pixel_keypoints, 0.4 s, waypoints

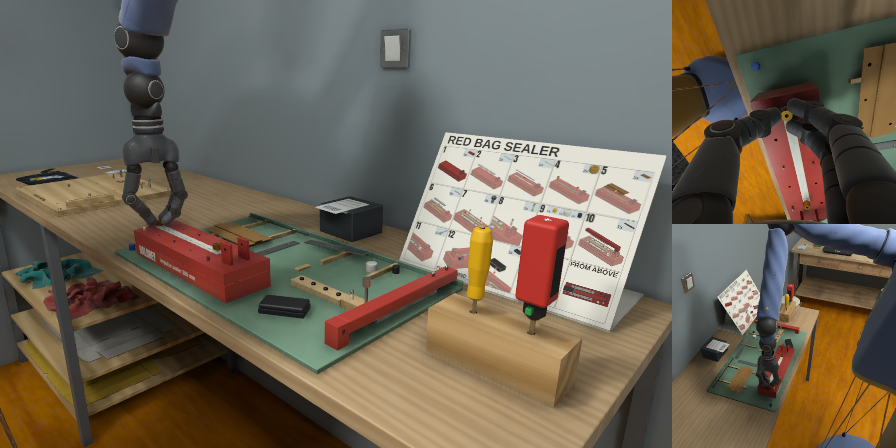R -384 -18 1083, 0 95 30, 87 -15 48, 6, tips 0 -15 177, 15 13 178, -15 14 178. Camera 406, 0 -95 -30

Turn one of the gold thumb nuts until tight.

R316404500318486502326485499t500505499i500496499m500496499
